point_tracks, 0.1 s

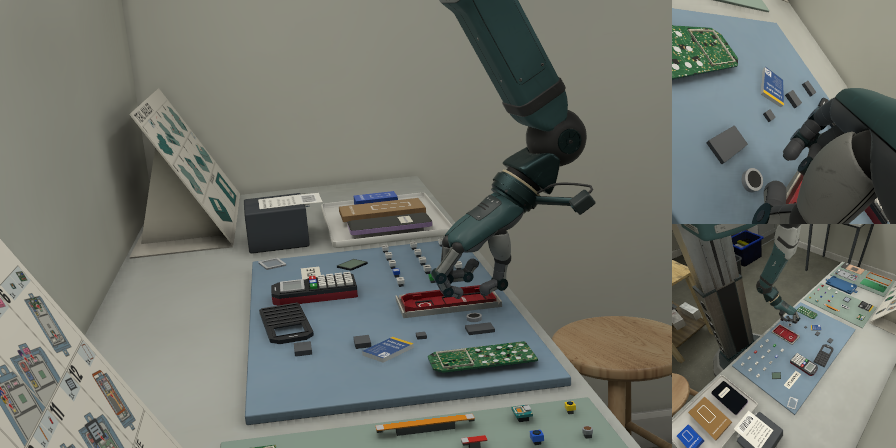R 175 97 1139, -4 95 31, -94 7 -33, 13, tips 17 27 107, 17 67 108, 6 43 74. Camera 1249, -9 -96 -26
0: (477.1, 209.4, 1.103)
1: (480.3, 295.9, 1.145)
2: (457.7, 298.4, 1.134)
3: (0.017, 0.027, 0.107)
4: (0.017, 0.067, 0.108)
5: (0.006, 0.043, 0.074)

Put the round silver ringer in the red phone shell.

0: (479.2, 223.2, 1.103)
1: (481.6, 308.9, 1.146)
2: (459.2, 311.6, 1.135)
